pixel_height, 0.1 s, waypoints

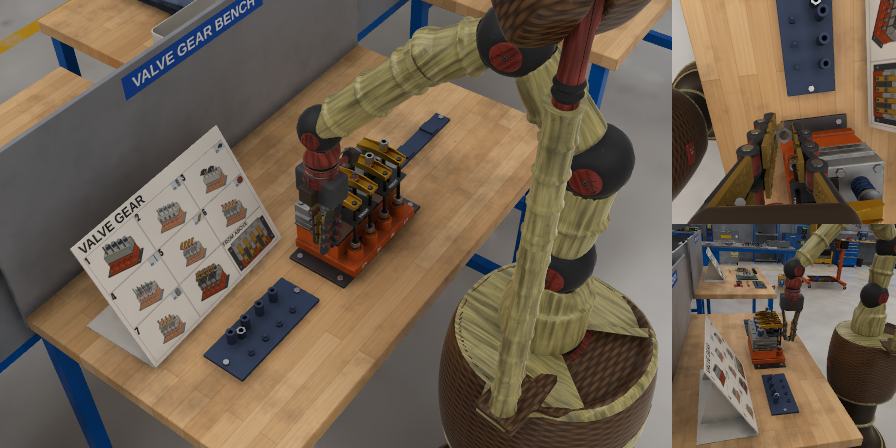R -51 1257 1168, -1 100 -1, -75 -1 66, 16. Base. Camera 1451, -2 72 69, 100 2 0

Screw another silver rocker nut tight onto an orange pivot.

R330224209501471499493 B501499500
